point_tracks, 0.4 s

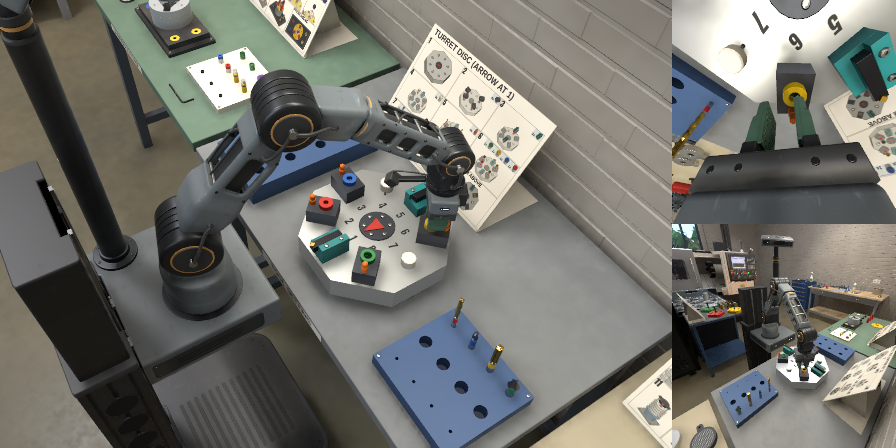R 205 -11 1292, -2 63 78, 3 -78 63, 26. Base. Camera 1153, 2 -62 -78
0: (444.3, 177.3, 1.199)
1: (436.1, 226.1, 1.278)
2: (434.6, 208.8, 1.307)
base: (0.000, 0.000, 0.000)

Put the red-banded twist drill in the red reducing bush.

0: (460.3, 207.8, 1.132)
1: (454.0, 257.1, 1.212)
2: (445.5, 238.7, 1.240)
